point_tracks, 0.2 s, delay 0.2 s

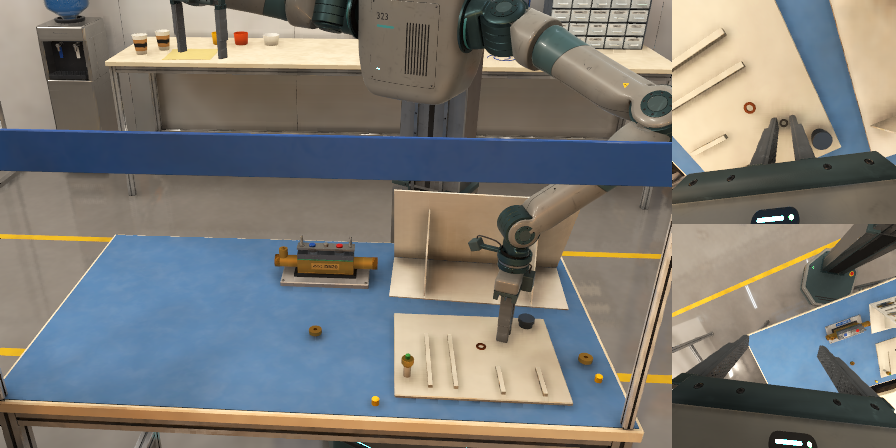R -338 -439 1689, 0 89 45, 83 25 -49, 128. L 366 236 1456, 0 89 45, 41 -41 81, 22. Base. Camera 889, 0 -89 -45
0: (196.4, -0.3, 1.635)
1: (179.9, 45.8, 1.726)
2: (223.0, 52.8, 1.653)
10: (509.5, 284.4, 1.402)
11: (504.9, 326.1, 1.473)
12: (501.0, 336.5, 1.439)
base: (0.000, 0.000, 0.000)

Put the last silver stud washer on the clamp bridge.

0: (196.4, -0.3, 1.634)
1: (179.9, 45.8, 1.725)
2: (223.0, 52.8, 1.652)
10: (509.6, 284.9, 1.403)
11: (504.7, 327.1, 1.473)
12: (501.1, 336.7, 1.441)
base: (0.000, 0.000, -0.001)
